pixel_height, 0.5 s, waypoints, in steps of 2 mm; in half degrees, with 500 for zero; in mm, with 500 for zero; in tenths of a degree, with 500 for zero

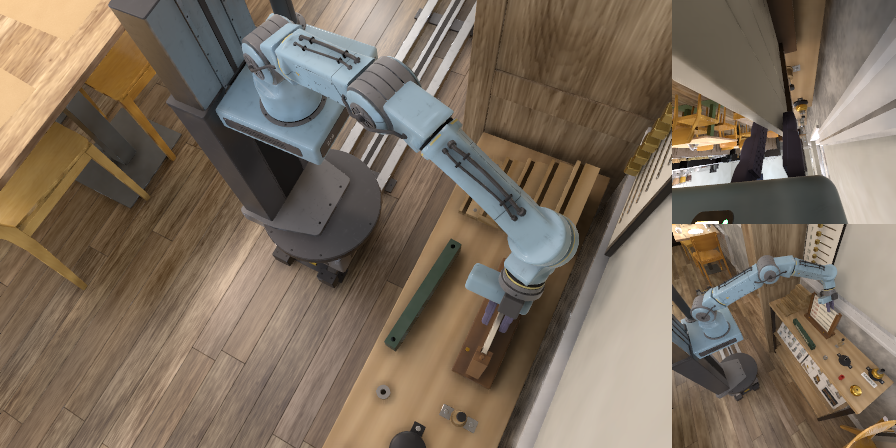R 139 966 203, -26 84 -47, 88 0 -48, 19. Base. Camera 2021, -14 91 38, 99 15 0

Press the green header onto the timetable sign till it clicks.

R496309556500500500503 B500500500
